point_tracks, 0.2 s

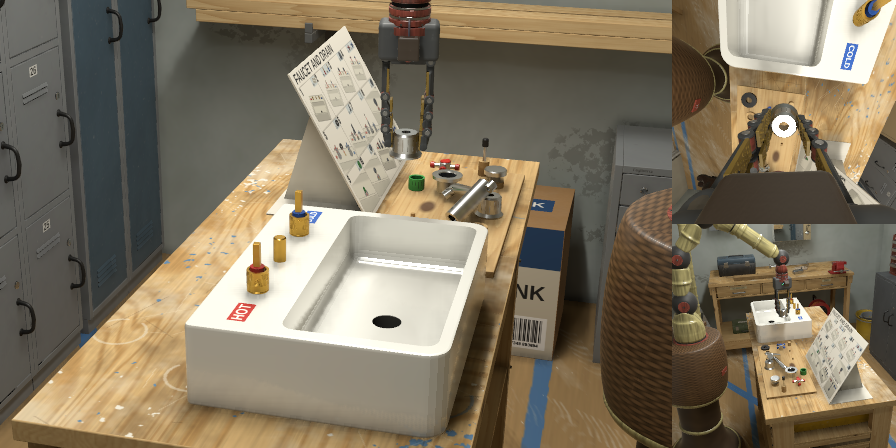R 110 -142 1763, -1 93 38, -100 -3 6, 40. Base. Camera 1606, 2 -93 -37
0: (407.4, 57.8, 1.717)
1: (424.3, 133.2, 1.761)
2: (385.9, 132.1, 1.765)
base: (0.000, 0.000, 0.000)

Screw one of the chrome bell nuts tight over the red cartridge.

0: (393.5, 59.3, 1.678)
1: (408.9, 135.6, 1.726)
2: (373.1, 136.2, 1.720)
